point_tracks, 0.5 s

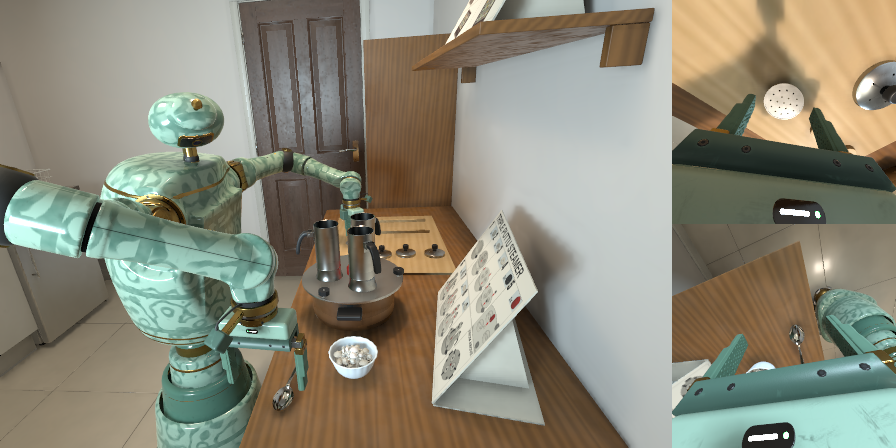R -113 251 595, 6 94 34, -98 -1 20, 110. L 67 47 1413, 6 94 33, 40 28 -87, 76. Base. Camera 1388, -6 -94 -33
0: (256.1, 313.3, 0.554)
1: (304.3, 379.7, 0.582)
2: (229.4, 372.5, 0.607)
10: (350.8, 205.6, 1.373)
11: (357.8, 239.1, 1.371)
12: (347.0, 231.4, 1.455)
base: (0.000, 0.000, 0.000)

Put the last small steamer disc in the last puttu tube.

0: (256.3, 313.4, 0.554)
1: (304.5, 379.8, 0.582)
2: (229.6, 372.6, 0.608)
10: (350.7, 211.0, 1.379)
11: (357.7, 244.3, 1.376)
12: (346.9, 236.4, 1.461)
